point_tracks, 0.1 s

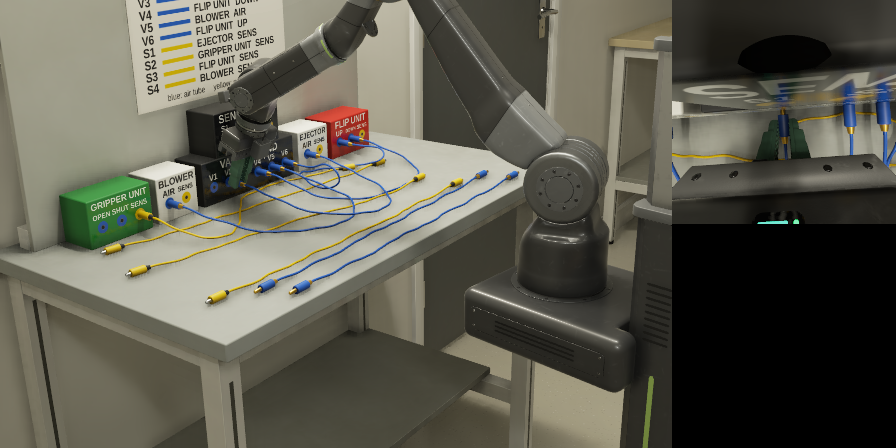R -196 -89 1838, -27 79 55, 63 -29 72, 13. Base. Camera 589, -4 -94 -35
0: (250.2, 127.7, 1.772)
1: (231.4, 180.8, 1.826)
2: (242.8, 176.6, 1.850)
base: (0.000, 0.000, 0.000)

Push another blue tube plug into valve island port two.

0: (245.6, 126.8, 1.779)
1: (229.0, 178.6, 1.838)
2: (236.0, 176.1, 1.853)
